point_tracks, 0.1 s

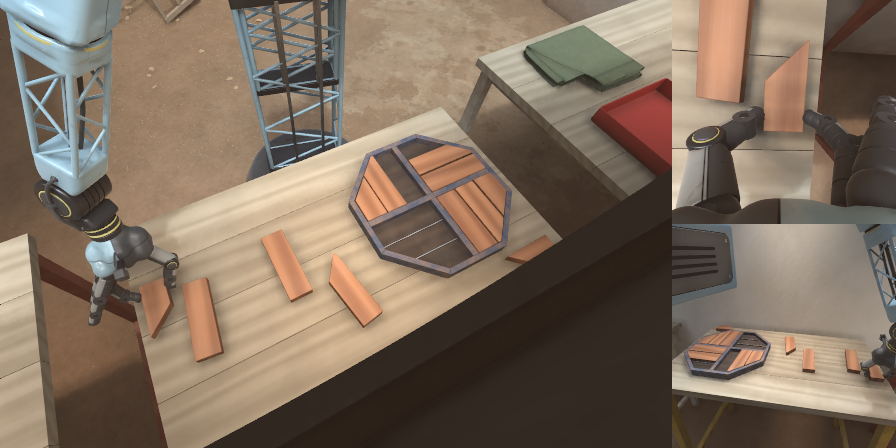R -414 144 780, 12 74 67, -89 38 -25, 49, tips 0 -38 175, 30 117 164, 0 35 178, -30 117 164. Base. Camera 1586, 1 -48 -88
0: (122.3, 250.6, 0.700)
1: (166.2, 280.6, 0.789)
2: (134.5, 293.7, 0.771)
3: (0.000, -0.038, 0.175)
4: (0.030, 0.117, 0.164)
5: (0.000, 0.035, 0.178)
6: (-0.030, 0.117, 0.164)
base: (0.000, 0.000, 0.000)

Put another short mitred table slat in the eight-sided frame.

0: (118.3, 247.6, 0.687)
1: (160.0, 279.8, 0.774)
2: (134.6, 290.2, 0.760)
3: (0.000, -0.010, 0.167)
4: (0.030, 0.109, 0.170)
5: (0.000, -0.004, 0.164)
6: (-0.030, 0.109, 0.170)
